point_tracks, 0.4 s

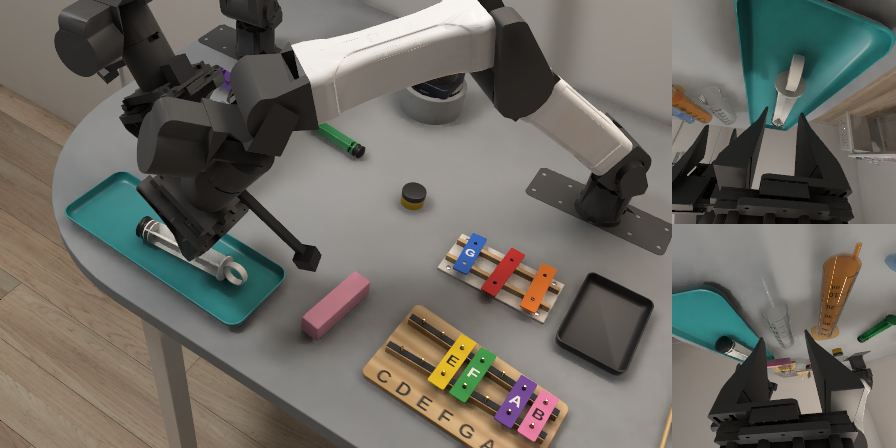R -210 -104 941, 39 80 45, 54 -60 59, 52. L -159 23 838, -54 33 77, -52 60 -61, 40. Camera 1486, 7 -68 -73
0: (128.8, 62.6, 0.887)
1: (157.7, 159.3, 0.920)
2: (194.1, 130.3, 0.962)
10: (245.6, 206.8, 0.745)
11: (184.0, 258.2, 0.819)
12: (216.3, 226.8, 0.856)

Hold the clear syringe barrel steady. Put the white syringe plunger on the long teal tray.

0: (105.0, 20.6, 0.856)
1: (132.6, 123.1, 0.884)
2: (172.7, 96.9, 0.928)
10: (270.8, 182.2, 0.690)
11: (199.3, 240.4, 0.761)
12: (232.5, 208.1, 0.800)
